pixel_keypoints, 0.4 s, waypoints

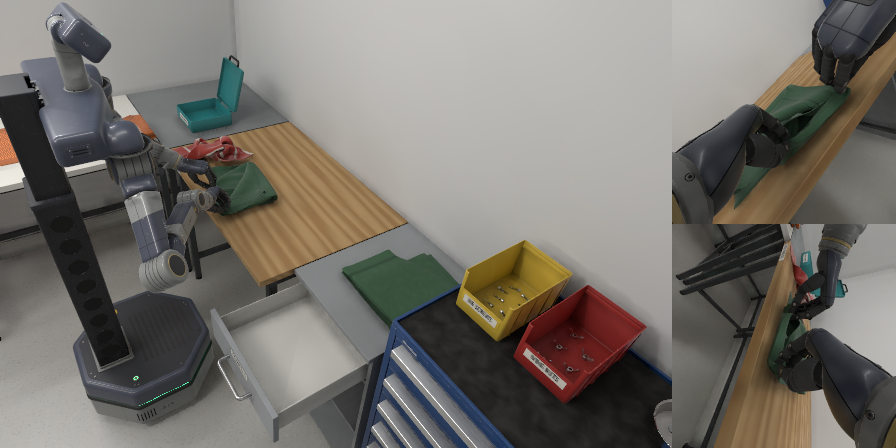R -405 -48 1624, 44 45 78, -38 -69 61, 0, tips 16 49 121, 23 60 127, 5 49 122, -12 51 122, -28 53 109. L -482 -137 1725, 30 72 63, -95 29 12, 0, tips 16 -49 121, 22 -59 127, 4 -53 124, -12 -51 122, -28 -52 110. Base. Camera 1857, 8 -77 -63

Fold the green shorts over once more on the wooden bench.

R363456497387487493385474502t499477504i498504498m499515504r500513500l500514500 L356407499367448500377443499t499523504i499495498m500488501r500486500l501487500 B500500500
